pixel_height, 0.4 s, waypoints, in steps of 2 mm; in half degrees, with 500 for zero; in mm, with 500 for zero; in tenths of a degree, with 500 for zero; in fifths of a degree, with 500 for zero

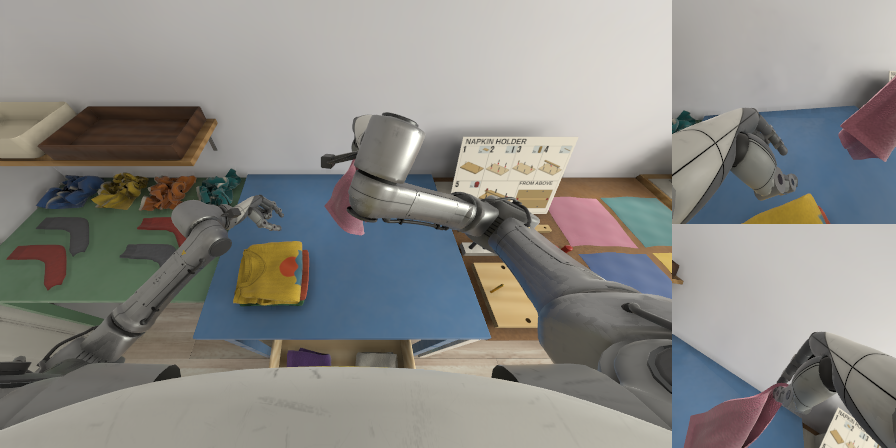R 56 337 439, 0 93 37, -1 -37 93, 0, tips 17 42 133, 18 58 134, 7 48 68, -11 47 60. L -177 558 416, 64 77 0, 0 0 -100, 19, tips 15 -26 134, 17 -75 136, 7 -47 80, -11 -44 71. Base. Head 0 54. Camera 1500, 0 81 58, 100 0 0

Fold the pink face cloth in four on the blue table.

R359156581500501500500t501513495i502487494m500499500r500500500 L278220471500500500501t500500500i500500500m500500500r500500499 B500500500
